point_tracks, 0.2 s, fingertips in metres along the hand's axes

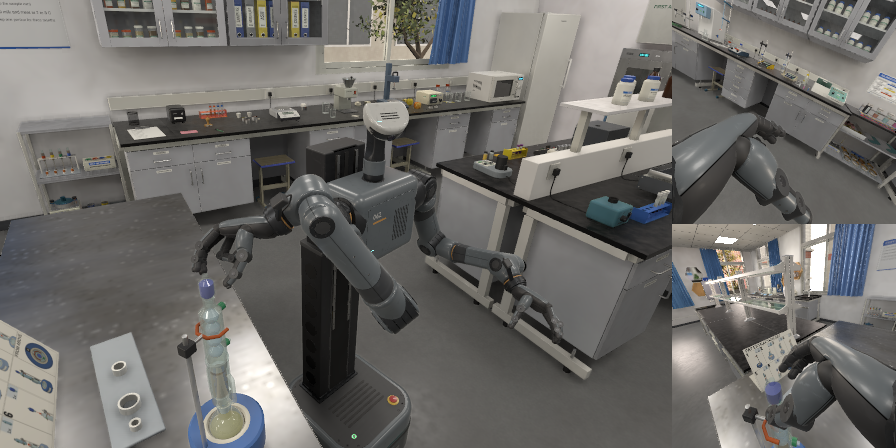R -219 88 738, -41 90 -16, -86 -32 39, 51, tips 17 13 123, 27 80 124, 6 81 124, -13 40 67. L 551 295 1130, -32 81 -48, -93 -18 32, 96, tips 17 13 122, 29 -106 123, 6 -107 125, -18 -107 121. Base. Camera 887, 3 -89 -46
0: (243.4, 212.3, 0.756)
1: (229.0, 279.0, 0.724)
2: (199.7, 264.5, 0.751)
3 thumb: (0.017, 0.013, 0.123)
4 index: (0.027, 0.080, 0.124)
5 middle: (0.006, 0.081, 0.124)
6 ring: (-0.013, 0.040, 0.067)
10: (537.1, 290.5, 1.188)
11: (511.1, 323.7, 1.148)
12: (556.5, 334.8, 1.112)
13 thumb: (0.017, 0.013, 0.122)
14 index: (0.029, -0.106, 0.123)
15 middle: (0.006, -0.107, 0.125)
16 ring: (-0.018, -0.107, 0.121)
base: (0.000, 0.000, 0.000)

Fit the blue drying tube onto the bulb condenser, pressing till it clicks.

0: (254.9, 191.6, 0.766)
1: (247.3, 259.3, 0.728)
2: (206.3, 240.4, 0.766)
3 thumb: (0.017, -0.003, 0.123)
4 index: (0.028, 0.095, 0.124)
5 middle: (0.006, 0.097, 0.124)
10: (537.1, 290.5, 1.188)
11: (511.1, 323.6, 1.149)
12: (556.5, 334.7, 1.112)
